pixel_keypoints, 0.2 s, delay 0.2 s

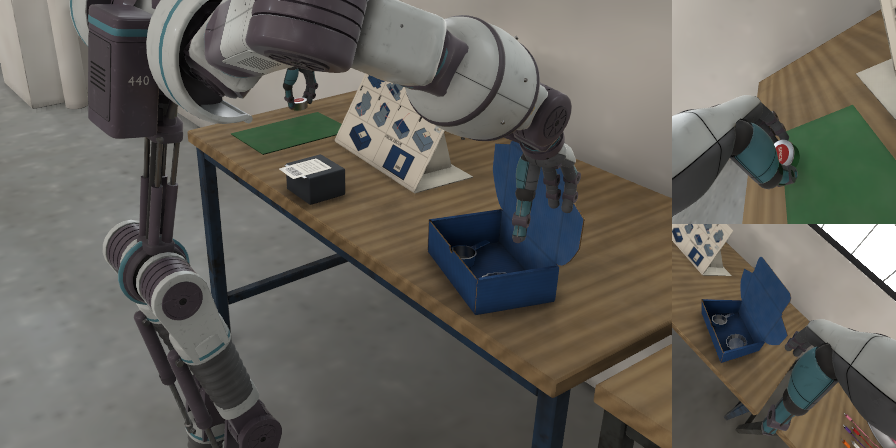R 338 -14 1376, 2 89 46, 62 -37 69, 119, tips 21 -14 151, 30 130 153, 6 131 155. L -112 -388 2602, 2 88 47, -70 35 -62, 47, tips 22 -23 153, 30 -89 154, 5 -91 154. Base. Camera 1741, -2 -88 -47

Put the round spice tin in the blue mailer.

R709386500t500500500i500500500m500500499 L462257500457316502469310498t501486498i500508498m500505499 B500500500
